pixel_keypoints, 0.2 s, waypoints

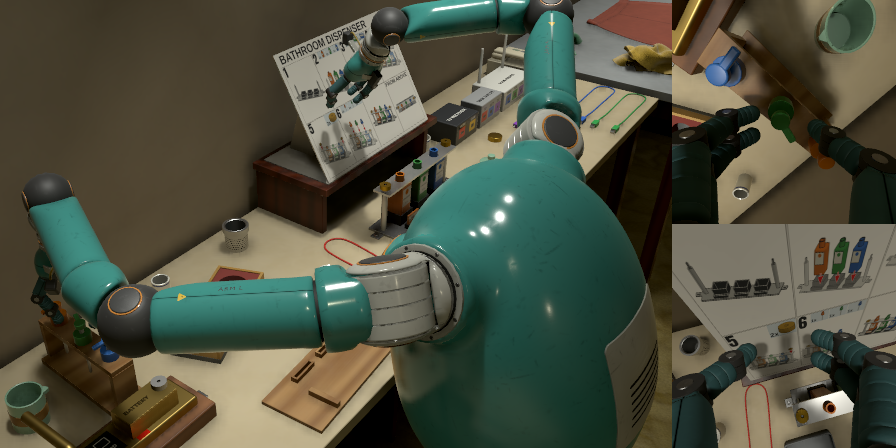R 17 -274 1653, -37 45 81, 76 -35 54, 50, tips 0 -34 146, 12 33 147, -12 33 147. L -436 154 1273, -1 83 55, -100 0 -2, 44, tips 0 31 146, 12 -30 147, -12 -30 147. Base. Camera 969, 0 -84 -54

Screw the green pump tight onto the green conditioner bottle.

R529260500493318499519304501t500500500i500500500m500500500 L230561507226646507261646507t500500500i500500500m500500500
